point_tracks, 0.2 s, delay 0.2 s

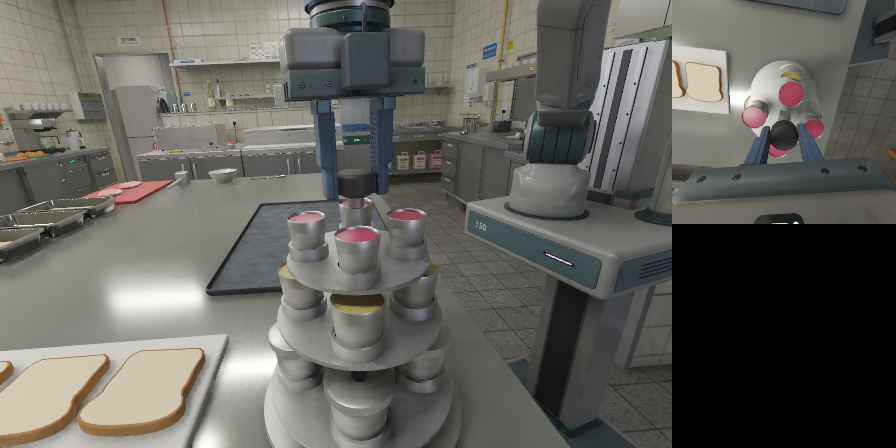R 18 -38 299, 5 94 33, 97 -13 22, 36. Camera 1170, -5 -94 -33
0: (349.1, 34.1, 0.260)
1: (324.5, 185.0, 0.293)
2: (382.7, 178.7, 0.305)

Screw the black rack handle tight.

0: (350.8, 34.5, 0.261)
1: (345.5, 181.0, 0.305)
2: (364.5, 182.4, 0.294)
